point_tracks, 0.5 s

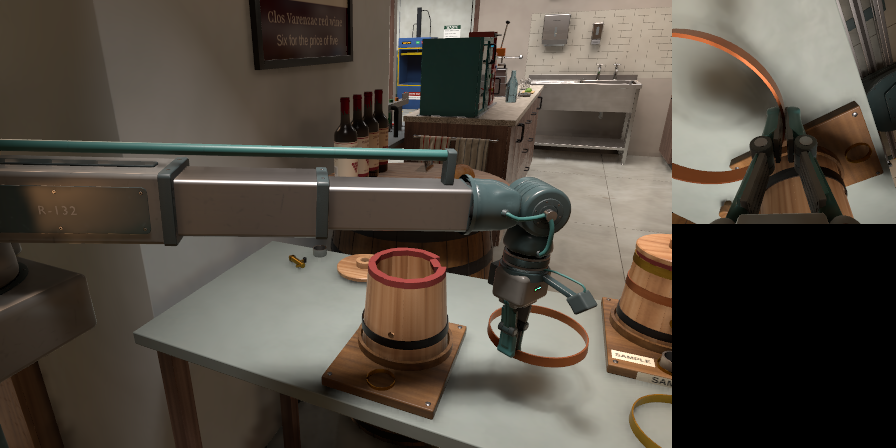R 273 188 723, -3 94 34, -81 18 -56, 3. Base. Camera 557, -2 -93 -36
0: (521.6, 274.3, 0.682)
1: (513.2, 341.0, 0.729)
2: (504.6, 345.7, 0.717)
base: (0.000, 0.000, 0.000)

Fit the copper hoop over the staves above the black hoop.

0: (479.6, 199.0, 0.671)
1: (472.1, 270.3, 0.722)
2: (471.3, 275.9, 0.705)
